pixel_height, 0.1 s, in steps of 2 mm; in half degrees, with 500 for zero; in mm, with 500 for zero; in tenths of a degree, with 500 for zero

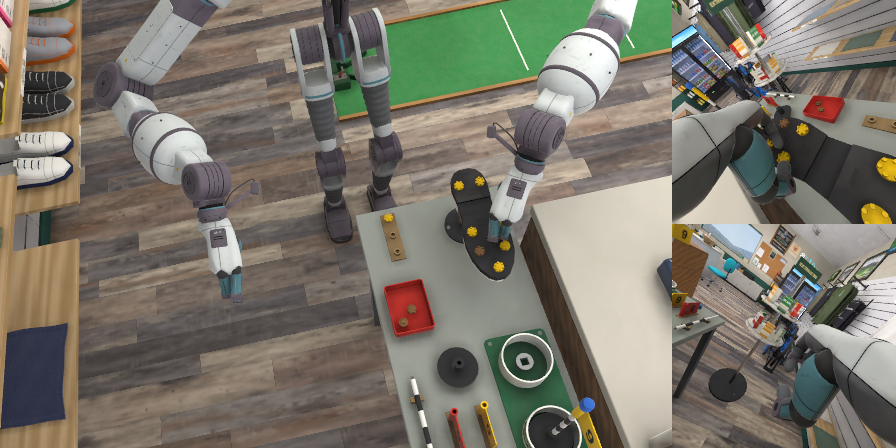R -324 1263 532, 2 93 -37, 16 -37 -91, 13, tips 24 35 134, 26 82 136, 9 54 93. L 272 1317 696, -2 100 -3, 37 3 93, 13, tips 24 -34 133, 26 -82 135, 8 -54 92. Base. Camera 2255, -7 88 48, 100 8 0

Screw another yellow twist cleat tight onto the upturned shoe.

R237289496500500500501t500500500i500499500m500500500 L498225469499468500501t500500500i500500500m500499500 B500500500
